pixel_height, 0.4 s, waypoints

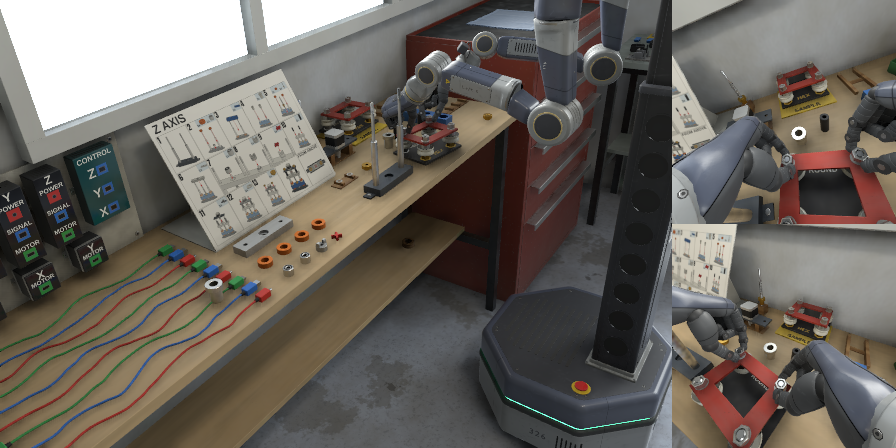R 207 618 1570, -25 85 -47, -88 0 47, 5, tips 14 32 124, 16 59 125, 7 45 63, -10 42 56, -22 41 51. L 129 617 1496, 15 95 28, 88 0 -47, 4, tips 15 -33 124, 16 -61 125, 7 -44 63, -10 -42 56, -22 -41 51. Base. Camera 698, -4 51 86, 100 8 0

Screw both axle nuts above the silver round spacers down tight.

R428116079500477500495t500501500i500500500m500500500r500501500l500500500 L402127082500476500496t500500500i500501500m500500501r500501501l500500500 B500501500
